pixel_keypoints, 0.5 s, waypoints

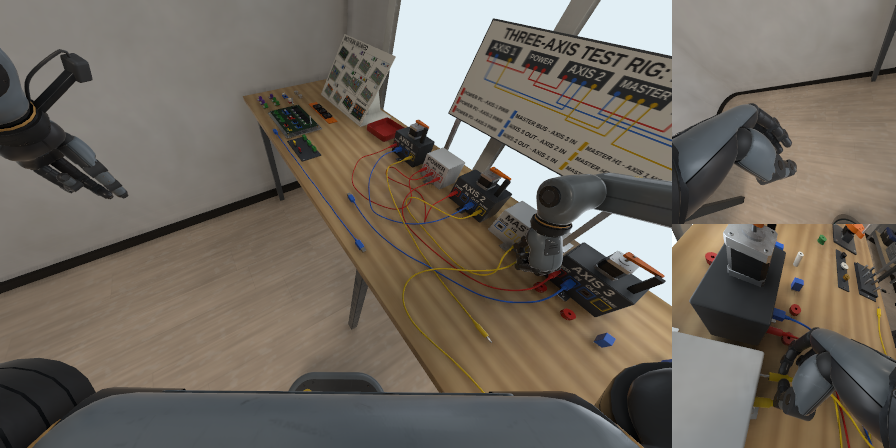R 489 94 594, 3 29 96, 14 95 -29, 0, tips 18 32 108, 24 52 109, 6 45 63, -14 43 56. L -399 -63 400, 25 62 75, 88 18 -44, 20, tips 16 -28 124, 25 -65 124, 6 -65 124, -13 -41 66. Base. Camera 557, 0 -62 -78

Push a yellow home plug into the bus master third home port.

R727537506684546503686552507t501506499i500495497m500500501r500500499 L192352499282449496272444502t500500500i500499500m500499500r500500500 B500500500
